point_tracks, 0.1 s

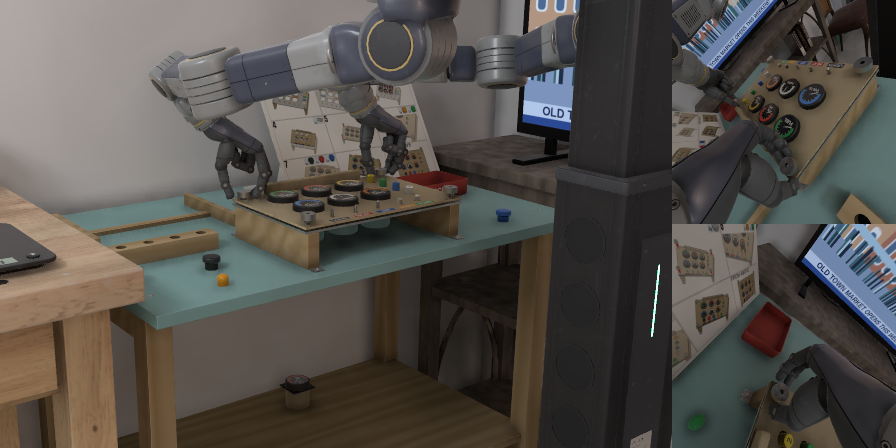R 89 -111 1887, -1 96 27, 84 -14 53, 30, tips 15 24 125, 24 69 126, 7 69 126, -10 42 57, -22 42 52. L -168 -60 1702, -1 96 27, -96 6 -27, 30, tips 16 -24 124, 23 -69 126, 7 -69 126, -10 -42 57, -22 -41 52. Base. Camera 500, 1 -96 -27
0: (380.9, 107.4, 1.855)
1: (369.5, 168.7, 1.874)
2: (390.0, 165.8, 1.901)
3: (0.015, 0.024, 0.125)
4: (0.024, 0.069, 0.126)
5: (0.007, 0.069, 0.126)
6: (-0.010, 0.042, 0.057)
7: (-0.022, 0.042, 0.052)
10: (240.6, 123.7, 1.669)
11: (227.8, 190.5, 1.696)
12: (255.3, 189.0, 1.709)
13: (0.016, -0.024, 0.124)
14: (0.023, -0.069, 0.126)
15: (0.007, -0.069, 0.126)
16: (-0.010, -0.042, 0.057)
17: (-0.022, -0.041, 0.052)
base: (0.000, 0.000, 0.000)

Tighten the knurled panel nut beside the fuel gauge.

0: (381.6, 107.2, 1.853)
1: (373.1, 169.4, 1.865)
2: (386.8, 164.8, 1.907)
3: (0.015, 0.022, 0.125)
4: (0.024, 0.070, 0.126)
5: (0.007, 0.071, 0.125)
6: (-0.010, 0.040, 0.063)
7: (-0.022, 0.041, 0.055)
10: (241.0, 123.8, 1.667)
11: (229.9, 192.1, 1.683)
12: (254.1, 187.8, 1.717)
13: (0.016, -0.023, 0.124)
14: (0.023, -0.070, 0.126)
15: (0.007, -0.071, 0.126)
16: (-0.010, -0.041, 0.064)
17: (-0.022, -0.040, 0.056)
